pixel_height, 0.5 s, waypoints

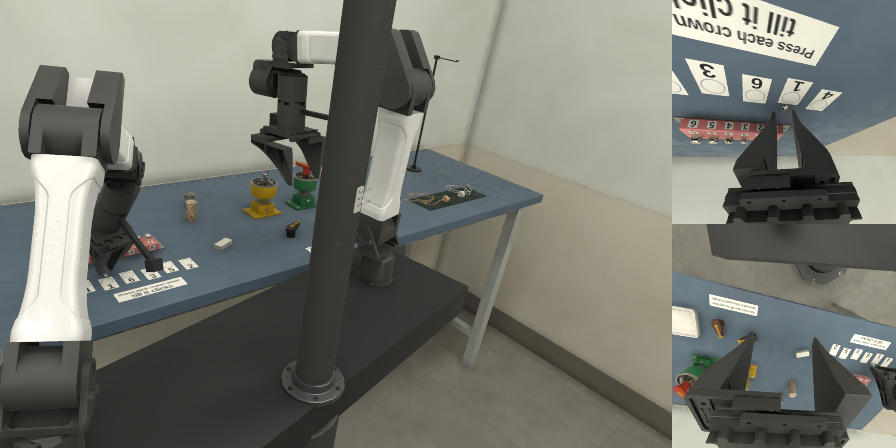R -19 348 962, 5 100 -4, -66 1 -75, 75. L -370 534 831, -44 86 25, -48 1 -88, 21. Camera 554, 6 42 91, 99 -13 0

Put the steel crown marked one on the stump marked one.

R303175206500500500500 L105270014498500500500
